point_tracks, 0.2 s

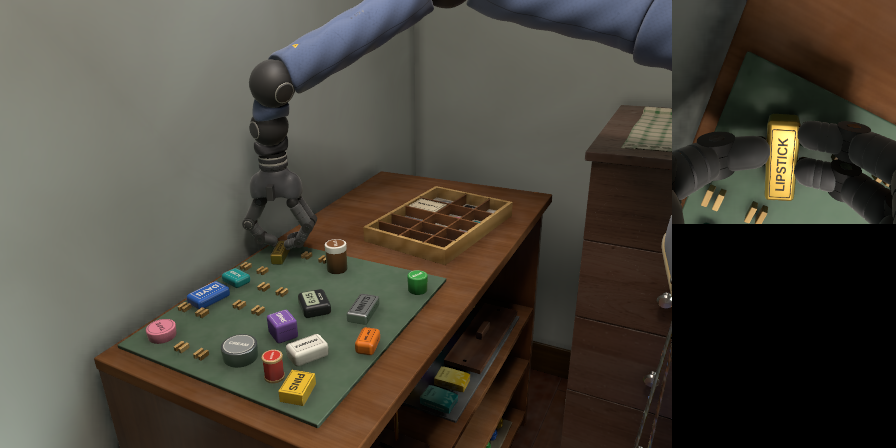R -118 45 1320, 6 91 40, 98 1 -18, 18, tips 0 -22 159, 15 19 160, -15 19 160. Camera 597, -7 -91 -40
0: (275.6, 192.2, 1.272)
1: (272.7, 243.3, 1.323)
2: (289.8, 243.5, 1.317)
3: (0.000, -0.022, 0.159)
4: (0.015, 0.019, 0.160)
5: (-0.015, 0.019, 0.160)

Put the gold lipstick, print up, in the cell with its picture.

0: (275.5, 191.6, 1.271)
1: (276.0, 242.8, 1.322)
2: (286.5, 242.9, 1.317)
3: (0.000, -0.016, 0.156)
4: (0.015, 0.015, 0.158)
5: (-0.015, 0.014, 0.158)
